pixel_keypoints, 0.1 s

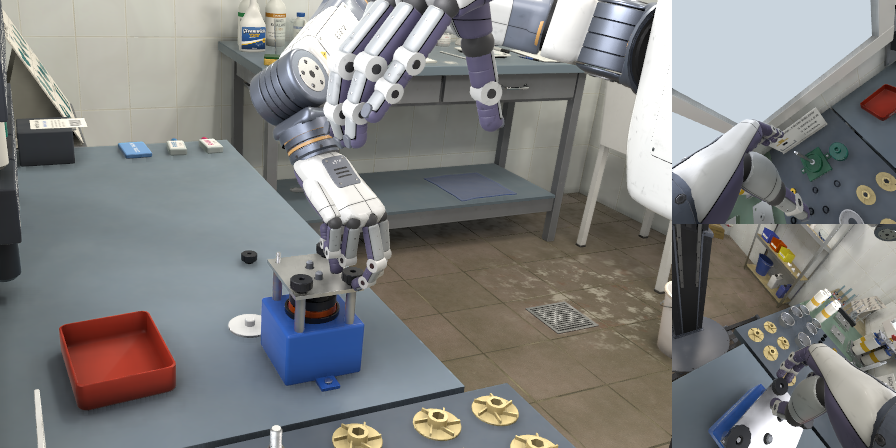R 17 54 835, -6 92 39, 67 33 -66, 29, tips 15 25 124, 23 69 125, 6 69 125, -10 40 66, -21 39 60. L 56 -72 485, -6 92 38, 92 -10 39, 96, tips 15 12 123, 21 -106 124, 4 -106 125, -13 -107 122, -28 -104 102. Base. Camera 505, 6 -92 -38

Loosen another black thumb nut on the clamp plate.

R523422501507552508523582492t500500500i500500500m500500500r500500500l500500499 L602100500 B500500500
